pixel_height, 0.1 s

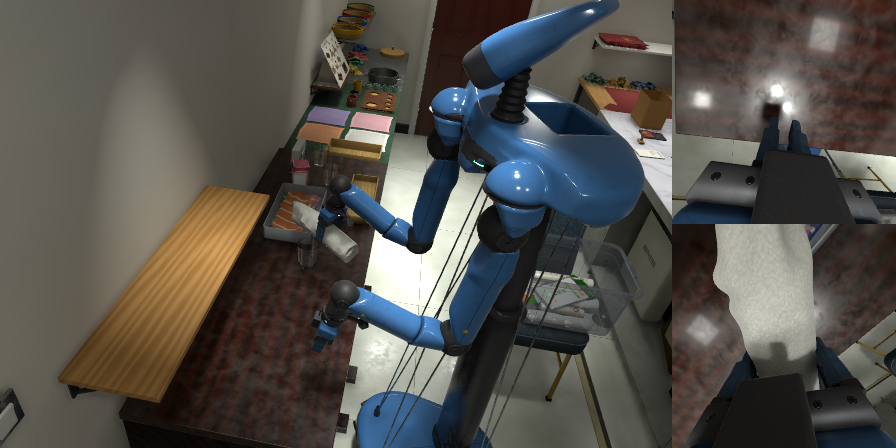R 51 1090 1501, -12 98 13, 70 0 71, 78. L 32 1106 986, -25 96 10, 19 -5 98, 17. Base. Camera 1247, 4 57 82, 100 -7 0

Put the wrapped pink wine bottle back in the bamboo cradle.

R327231161500500500490 L318343141500500500500 B498492486
